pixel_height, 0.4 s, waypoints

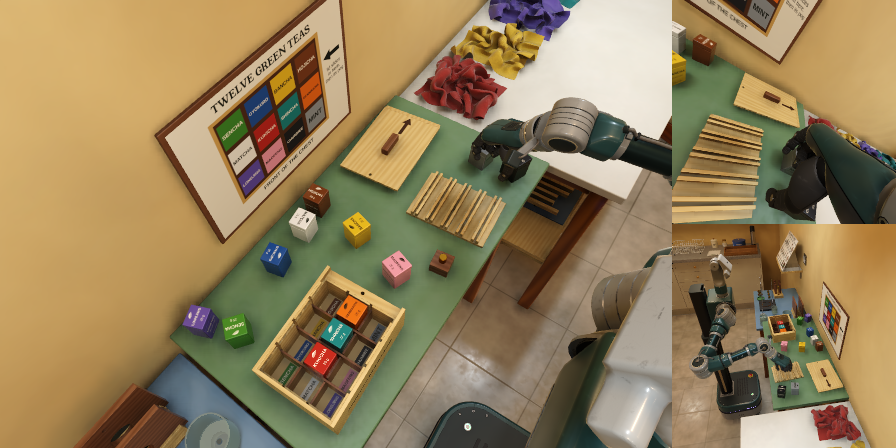R 256 776 611, -2 100 1, -58 -2 81, 36, tips 15 12 125, 15 82 126, 7 43 74, -10 40 66, -22 39 59. Base. Camera 887, -8 85 53, 100 9 0

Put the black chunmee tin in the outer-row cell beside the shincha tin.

R521145101501509499500t500500500m500501499r500500500l500500500 B500500500
